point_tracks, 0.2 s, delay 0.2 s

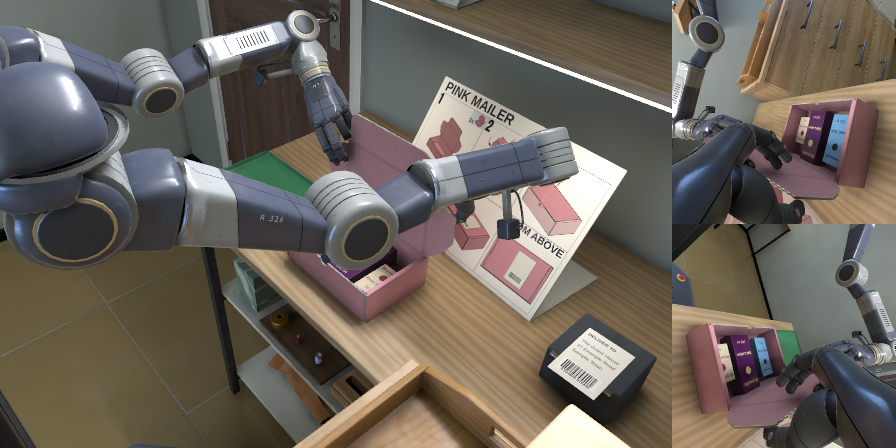R 171 -16 977, -1 43 90, -96 -24 11, 43, tips 15 18 124, 23 76 125, 6 76 125, -10 40 66, -21 39 59. L 5 -143 1134, 41 76 51, -5 -54 84, 44, tips 15 -17 124, 24 -76 125, 6 -76 125, -10 -40 66, -22 -39 59. Base. Camera 789, -1 -77 -63
0: (449.8, 177.9, 0.868)
1: (455.2, 218.1, 0.973)
2: (418.1, 209.0, 0.980)
3: (0.015, 0.018, 0.124)
4: (0.023, 0.076, 0.125)
5: (0.006, 0.076, 0.125)
6: (-0.010, 0.040, 0.066)
7: (-0.021, 0.039, 0.059)
10: (310.9, 95.9, 1.073)
11: (336.8, 142.4, 1.161)
12: (338.5, 156.6, 1.107)
13: (0.015, -0.017, 0.124)
14: (0.024, -0.076, 0.125)
15: (0.006, -0.076, 0.125)
16: (-0.010, -0.040, 0.066)
17: (-0.022, -0.039, 0.059)
base: (0.000, 0.000, 0.000)

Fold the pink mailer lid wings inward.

0: (451.3, 176.8, 0.868)
1: (451.4, 222.8, 0.969)
2: (417.8, 204.7, 0.981)
6: (-0.010, 0.041, 0.066)
10: (312.1, 95.4, 1.074)
11: (332.8, 146.1, 1.158)
12: (341.8, 155.5, 1.102)
17: (-0.021, -0.039, 0.060)
